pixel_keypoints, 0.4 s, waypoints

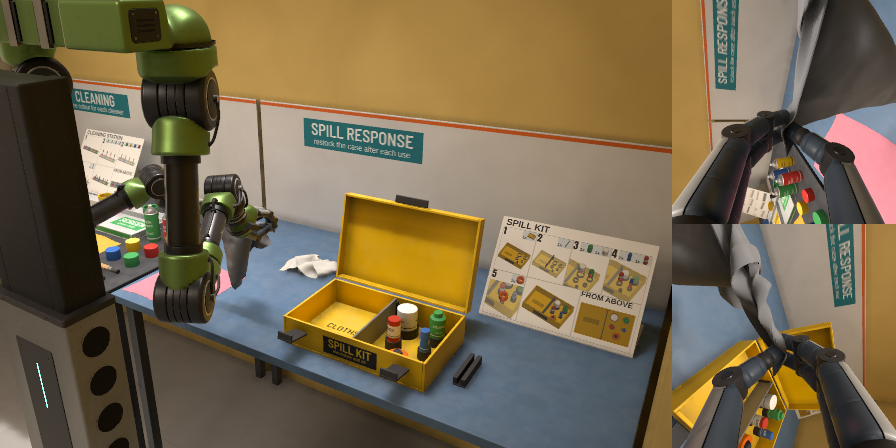R -179 1 1612, 51 8 86, 36 -92 -13, 0, tips 0 -7 145, 12 1 147, -12 2 147. L -358 -28 1724, 51 5 86, -10 99 0, 0, tips 0 6 145, 12 -2 147, -12 -2 147. Base. Camera 1736, -1 -93 -38

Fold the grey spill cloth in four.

R404505492432513492434503493t500522487i500483490m500482490 L343480496372489497373479496t500480489i500517491m500518490 B500500500
